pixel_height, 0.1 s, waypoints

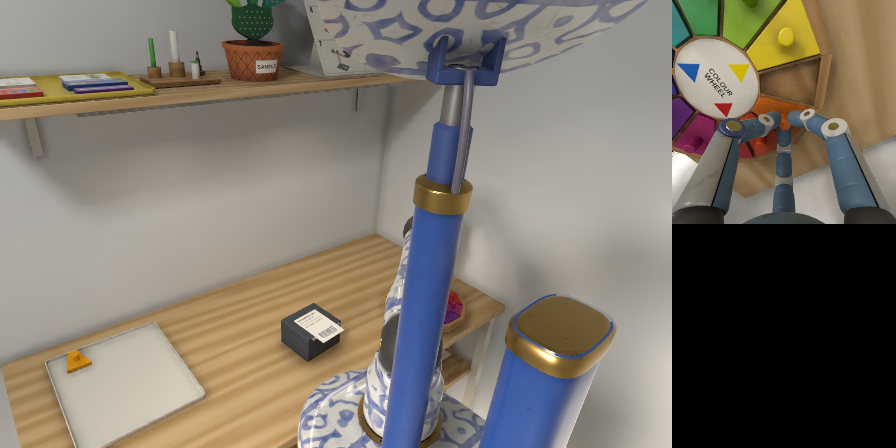R 349 812 1251, -8 100 5, 34 -2 94, 9, tips 0 -12 146, 12 7 146, -10 6 147. Base. Camera 856, 2 44 90, 100 -5 0

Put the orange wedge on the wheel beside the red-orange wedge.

R431281043500500500491t500501499i499499499m502499499 B500499500
